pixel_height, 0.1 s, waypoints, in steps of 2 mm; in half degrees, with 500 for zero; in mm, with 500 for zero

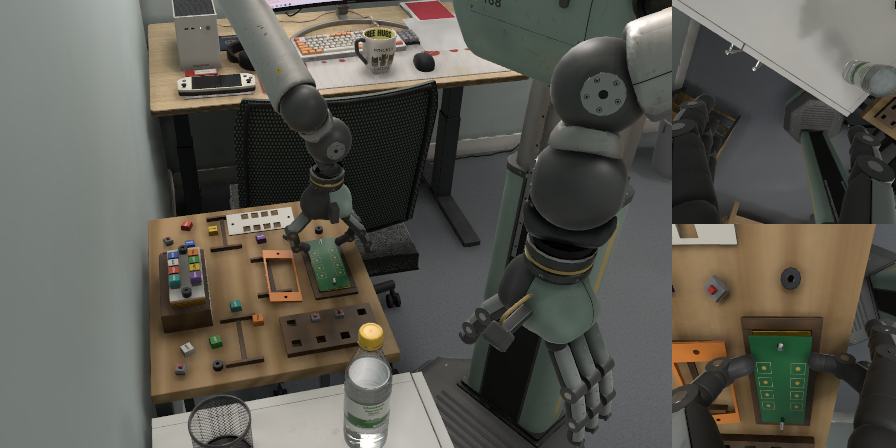R -17 793 978, -4 100 2, 95 3 30, 47, tips 0 -36 131, 23 83 143, 0 29 129, -23 82 143. L 200 535 458, 0 100 0, -65 0 76, 126, tips 0 76 145, 23 -74 147, 0 -74 147, -23 -74 147. Camera 1629, 0 60 80, 100 -1 0

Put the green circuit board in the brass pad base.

R323250414499500499485t500505499i500500500m500494499r500500500 L527372547500499500500
